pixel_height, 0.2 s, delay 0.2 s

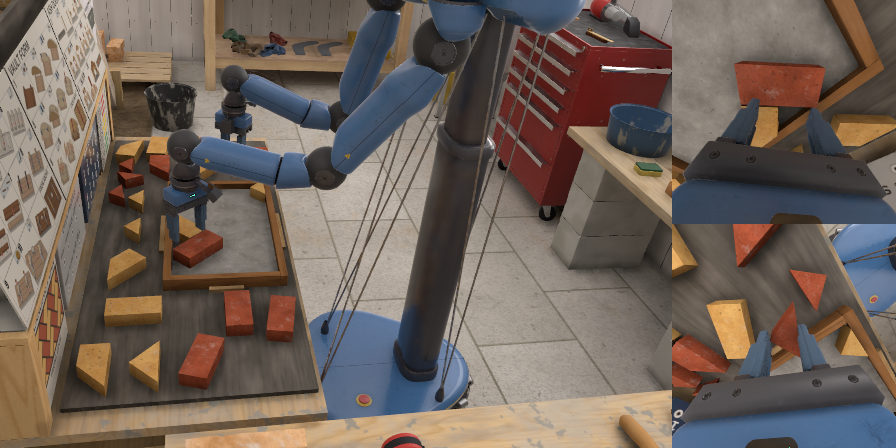R -216 864 1674, 0 100 0, 94 0 -33, 38. L -273 883 1285, 0 100 0, -67 0 -74, 66. Base. Camera 971, 5 54 84, 100 -10 0

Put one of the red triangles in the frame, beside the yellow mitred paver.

R221158110500572500483 L189253087500530500500
